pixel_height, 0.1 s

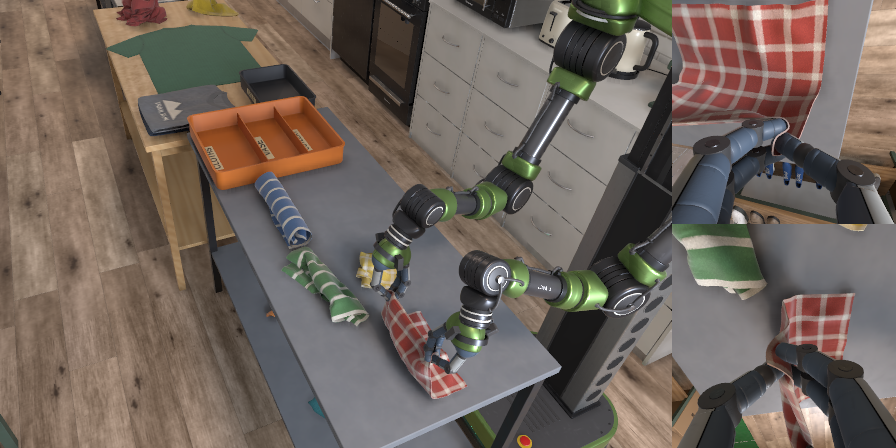R 177 953 855, 7 98 -16, 94 -1 35, 0, tips 0 -3 145, 12 2 146, -12 5 147. L 259 954 681, -36 93 12, 25 22 -94, 0, tips 0 1 140, 12 -7 145, -12 -4 144. Base. Camera 1083, 4 65 76, 100 -5 0

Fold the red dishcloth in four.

R382299118500500500501t500529480i500477486m500474485 L426364117501499497500t500482489i500520489m500516491 B500500500
